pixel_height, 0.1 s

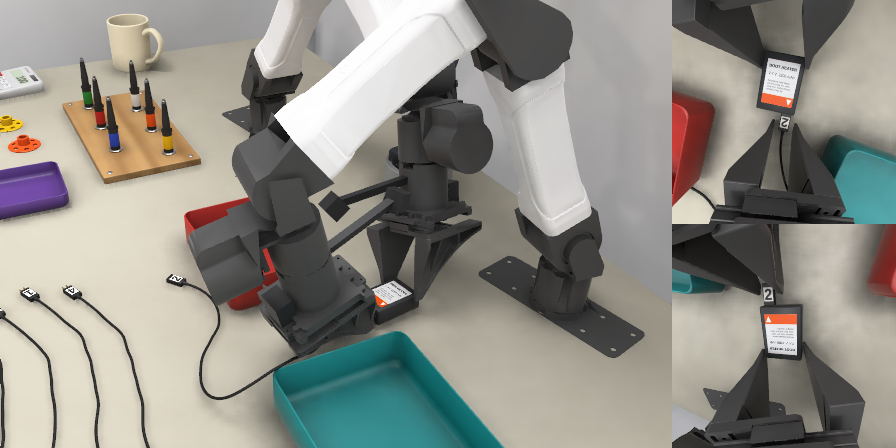R 94 536 703, 9 95 -30, -68 27 68, 47. L 43 538 647, 21 95 23, 58 7 -81, 24. Camera 557, 2 54 84, 100 -3 0

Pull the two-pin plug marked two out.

R401285021500500500497 L360318016500500500500
